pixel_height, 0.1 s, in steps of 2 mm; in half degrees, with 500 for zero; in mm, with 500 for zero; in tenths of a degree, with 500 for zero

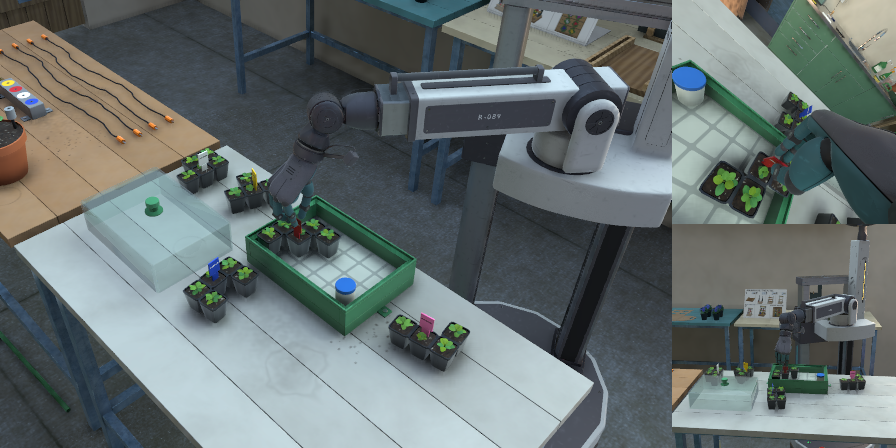R -63 879 1075, 7 98 16, -73 16 -66, 10, tips 15 35 122, 22 60 122, 4 60 123, -12 58 120, -28 59 108. Base. Camera 1852, 1 64 77, 100 -2 0

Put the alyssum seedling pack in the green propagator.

R298211494499492501518t500492500i499509501m500510500r500513500l500509500
